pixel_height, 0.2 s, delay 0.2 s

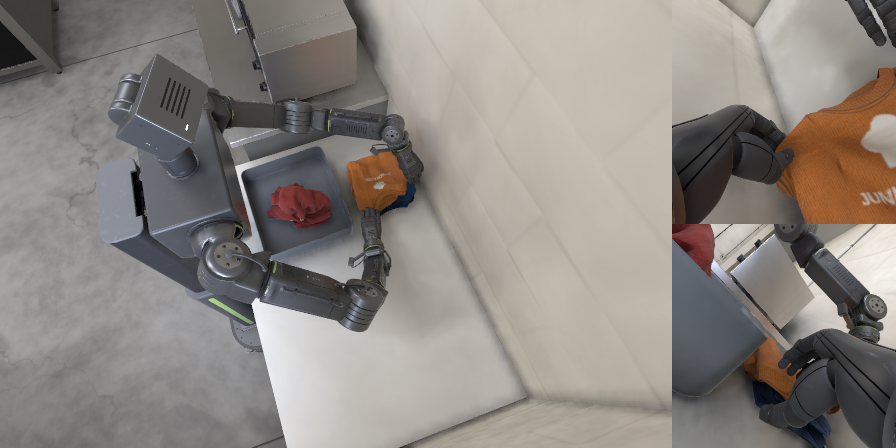R 44 1159 514, 1 74 68, -13 -67 73, 44, tips 12 11 105, 18 68 105, 3 68 105, -10 68 102, -24 70 92. L 186 1097 644, 13 97 20, -52 -10 85, 0, tips 17 -45 98, 17 -56 106, 4 -49 105, -11 -46 102, -23 -48 92. Base. Camera 1208, -5 92 40, 100 5 0

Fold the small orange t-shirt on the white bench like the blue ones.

R362212038507488487501t499500500i500500500m500500500l500500500 L407175112t503473478i499530486m500512493r500499500l500500500 B500500500
